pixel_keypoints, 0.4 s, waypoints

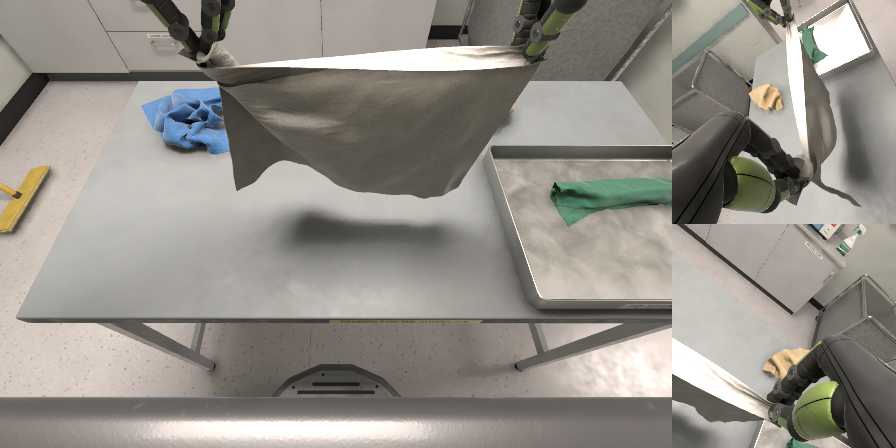R 182 -175 306, -1 52 85, 0 -85 52, 0, tips 14 37 125, 22 48 125, 6 49 126, -10 43 56, -22 42 51. L -128 -175 309, 0 53 85, -94 29 -18, 0, tips 14 -39 125, 22 -50 125, 7 -50 126, -10 -43 56, -22 -42 51. Base. Head 0 58. Camera 1326, 0 -53 -85

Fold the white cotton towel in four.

R785107551694318534688298533t505530486i497486493m499484491r500500500l501499501 L317109551363313533388305535t505469486i498513494m497516490r500500500l500500500 B500500500
